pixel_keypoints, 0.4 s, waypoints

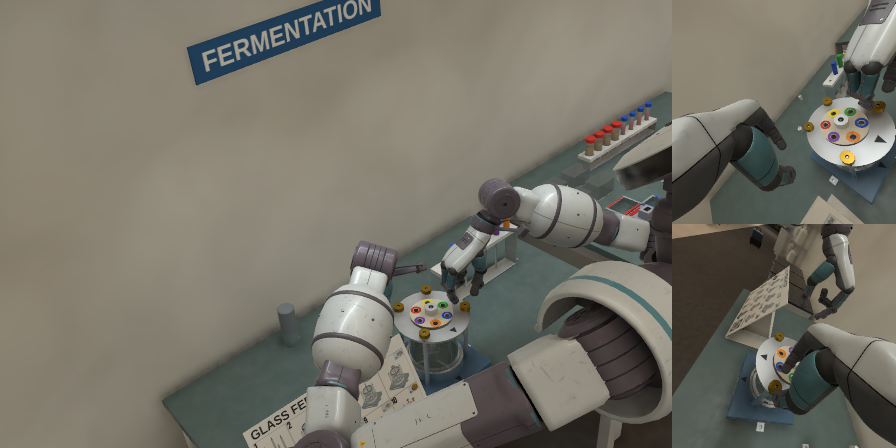R 316 170 1729, 13 84 53, -92 31 -26, 18, tips 22 31 153, 23 86 155, 8 54 92. L 103 198 1647, 12 83 55, 19 52 -83, 18, tips 21 -31 153, 23 -85 155, 9 -54 93. Base. Camera 1378, -12 -82 -55

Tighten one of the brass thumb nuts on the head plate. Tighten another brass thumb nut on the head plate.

R626543500631595506622609496t500501500i500500500m500500500 L554553558561615558551605555t500500500i500500500m500500500 B500500500
